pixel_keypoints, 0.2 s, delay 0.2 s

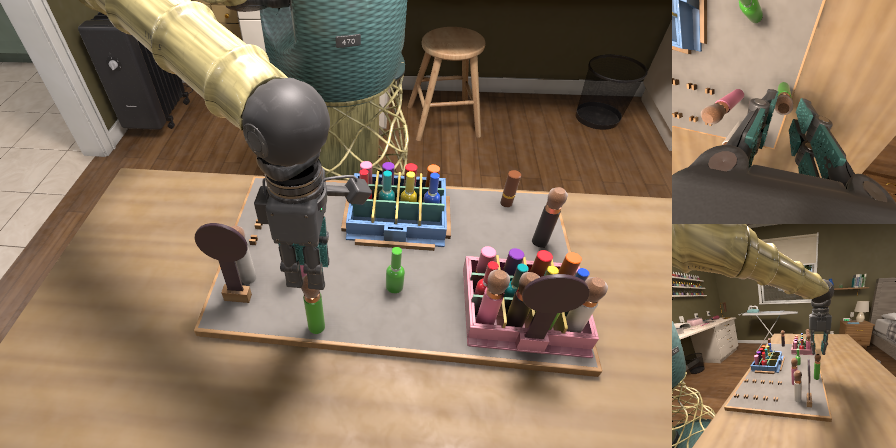R -39 57 646, 5 69 72, -14 72 -68, 27. Camera 679, -5 -69 -72

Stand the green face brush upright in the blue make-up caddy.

R462470507475539512467591499
